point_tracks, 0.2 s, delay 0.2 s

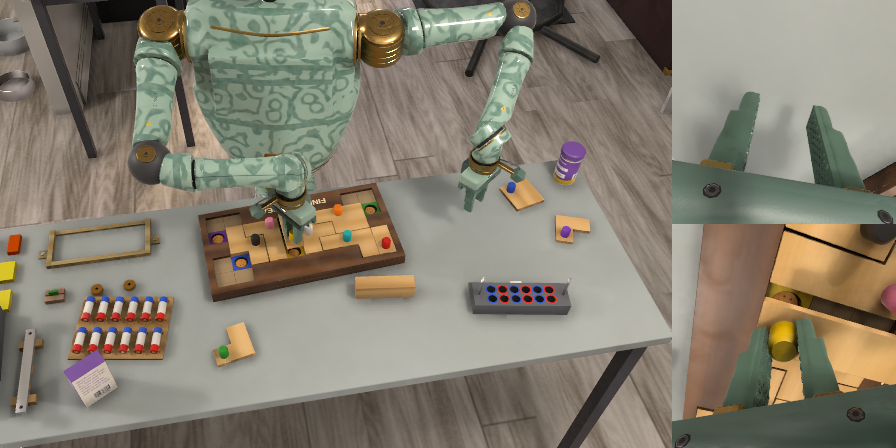R -99 24 1607, -1 65 76, -71 -54 46, 20. L 336 -55 1677, -1 65 76, -67 56 -49, 37. Base. Camera 2195, 1 -65 -76
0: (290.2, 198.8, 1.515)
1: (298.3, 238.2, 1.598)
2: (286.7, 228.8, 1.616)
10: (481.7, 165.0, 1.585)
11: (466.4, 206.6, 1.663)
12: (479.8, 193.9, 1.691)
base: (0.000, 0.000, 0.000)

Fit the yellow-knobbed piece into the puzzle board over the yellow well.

0: (290.3, 198.7, 1.515)
1: (295.4, 235.8, 1.602)
2: (289.6, 231.0, 1.611)
10: (510.7, 148.8, 1.636)
11: (495.4, 190.3, 1.712)
12: (506.9, 177.6, 1.741)
